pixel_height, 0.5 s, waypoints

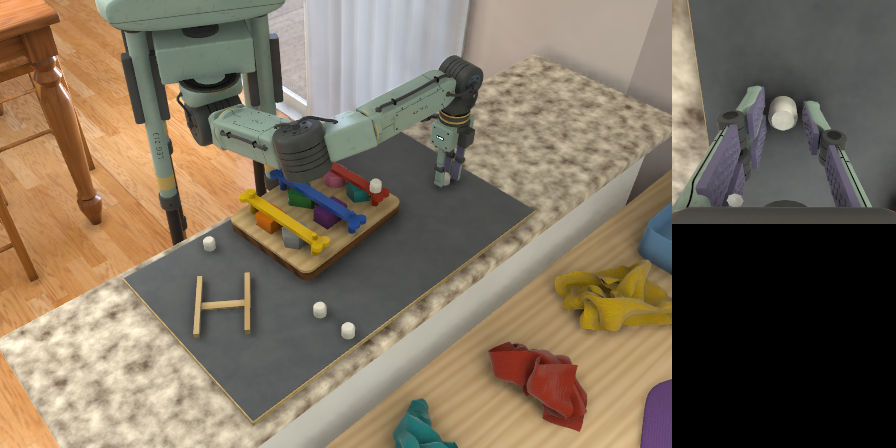R 245 919 1162, 0 100 0, -68 0 -73, 32. Base. Camera 954, 0 68 74, 100 0 0

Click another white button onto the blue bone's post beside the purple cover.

R445173036500500500468 B500500500
